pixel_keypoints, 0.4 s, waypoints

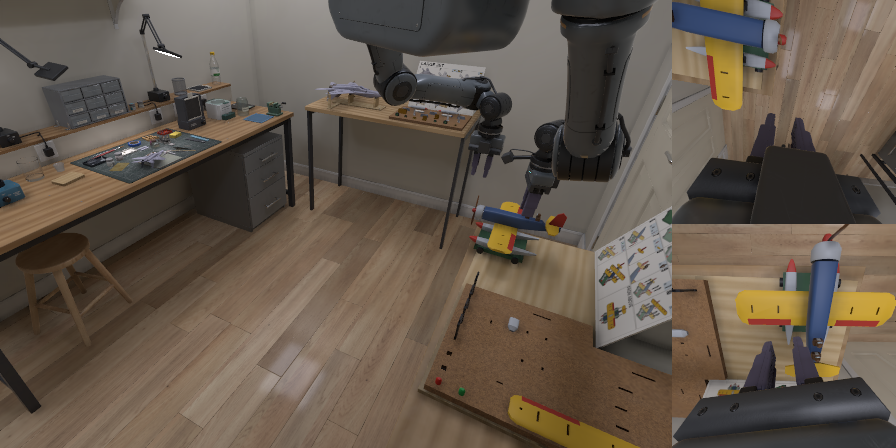R 524 -41 1032, -4 83 55, 30 -52 80, 27. L 462 -168 1210, -1 83 55, -87 -27 40, 26. Base. Camera 1534, 1 -84 -55

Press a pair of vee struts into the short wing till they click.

R687454425677523428668508432 L654387404637442410652447409 B500500500
